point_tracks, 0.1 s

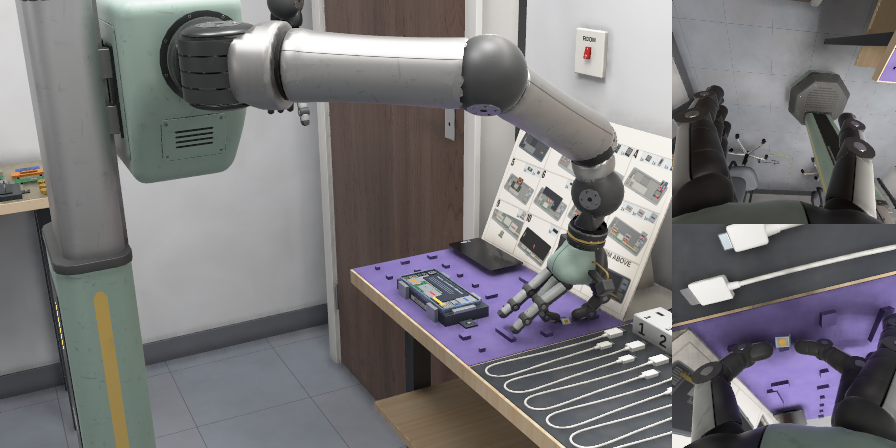R 374 158 1362, -8 88 46, -96 5 -27, 22, tips 0 -21 128, 23 102 129, 0 19 130, -23 101 130. L -95 -243 1799, 4 94 34, 40 29 -87, 126, tips 0 76 145, 23 -74 147, 0 -74 147, -23 -74 147. Base. Camera 632, -4 -94 -34
0: (579.9, 256.1, 1.307)
1: (575.0, 318.5, 1.368)
2: (552.5, 320.6, 1.356)
3: (0.000, -0.021, 0.128)
4: (0.023, 0.102, 0.129)
5: (0.000, 0.019, 0.130)
6: (-0.023, 0.101, 0.130)
10: (287.5, 54.7, 1.759)
11: (303.3, 116.9, 1.736)
12: (279.4, 104.9, 1.863)
13: (0.000, 0.076, 0.145)
14: (0.023, -0.074, 0.147)
15: (0.000, -0.074, 0.147)
16: (-0.023, -0.074, 0.147)
base: (0.000, 0.000, 0.000)

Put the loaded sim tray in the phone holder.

0: (579.8, 256.6, 1.307)
1: (574.3, 319.0, 1.368)
2: (552.9, 321.0, 1.357)
3: (0.000, -0.020, 0.128)
5: (0.000, 0.017, 0.130)
6: (-0.023, 0.102, 0.129)
10: (287.7, 54.8, 1.759)
11: (303.4, 117.0, 1.736)
12: (279.5, 105.0, 1.863)
